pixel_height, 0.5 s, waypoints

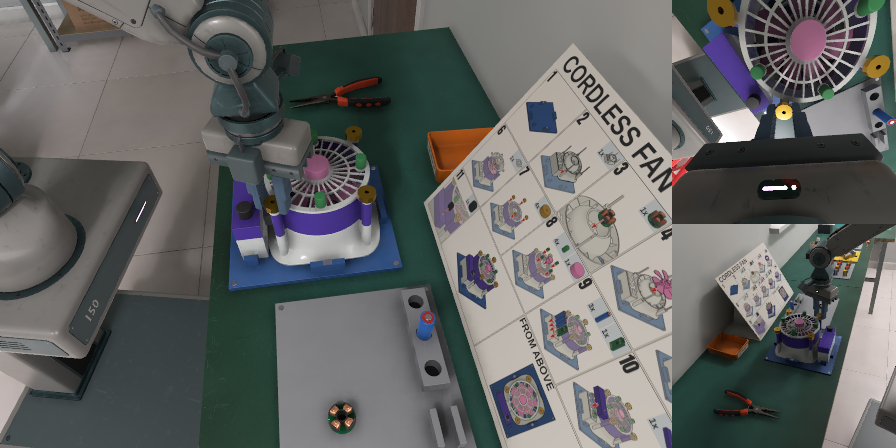R -102 418 373, 0 100 0, 96 0 -29, 22. Camera 542, -4 78 62, 100 5 0

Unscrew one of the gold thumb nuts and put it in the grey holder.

R272201123500362501478
